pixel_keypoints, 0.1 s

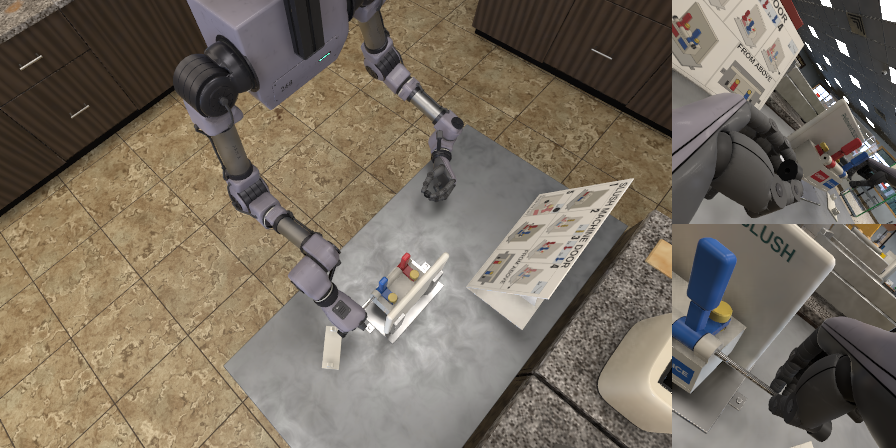R 53 252 1031, 17 44 88, 75 52 -40, 1, tips 15 38 124, 21 54 125, 5 54 125, -12 43 56, -28 40 51. L 290 -96 1188, -71 66 -24, -70 -62 34, 17, tips 15 -29 124, 22 -62 125, 5 -59 125, -12 -43 56, -28 -40 50. Base. Camera 2010, -7 -42 -91

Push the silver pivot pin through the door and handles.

R511612509519632501522636503t501514495i499492497m500493497r500500500l500500500 L616416500589449498594456502t501486496i500506498m500507497r500500500l500500500 B500500500
